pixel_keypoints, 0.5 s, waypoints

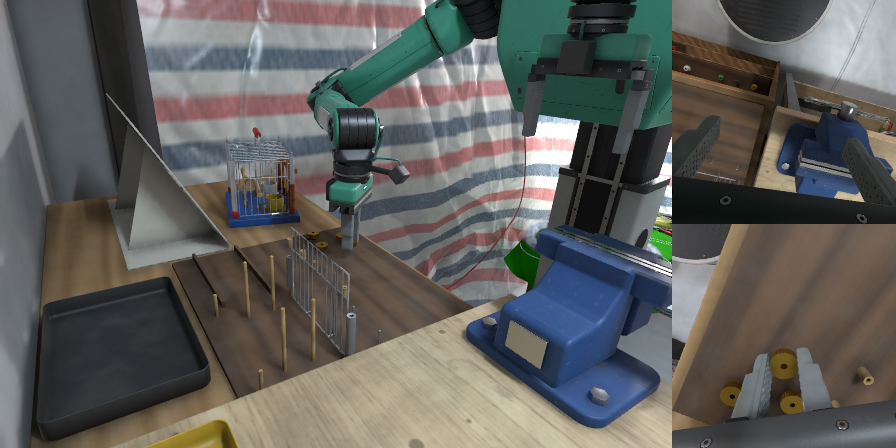R 27 30 817, -2 92 39, -35 36 -87, 23. L 311 -117 566, -2 92 39, 59 32 -74, 110. Base. Camera 387, 2 -92 -39

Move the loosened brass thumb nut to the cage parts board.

R515443508516527502510539512 L756217500787379500688354500 B501501500
